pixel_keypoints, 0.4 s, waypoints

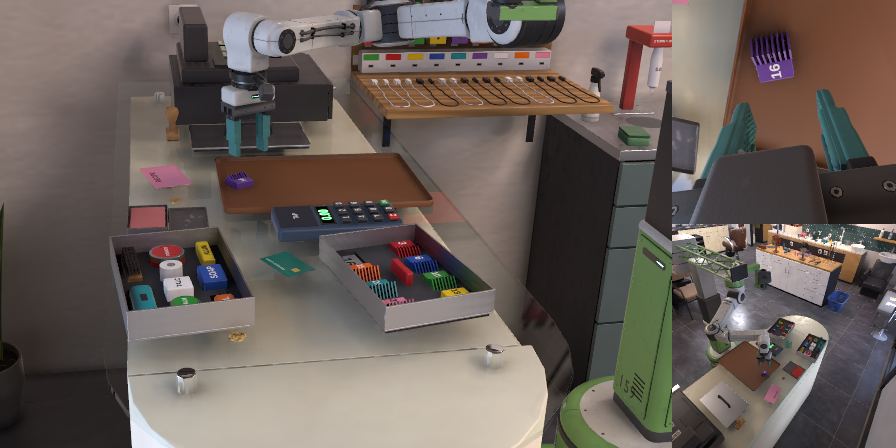R -173 -153 1831, -3 92 39, 78 -22 58, 54. Base. Camera 1660, 3 -92 -38

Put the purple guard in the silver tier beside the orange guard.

R412295500 B515487500
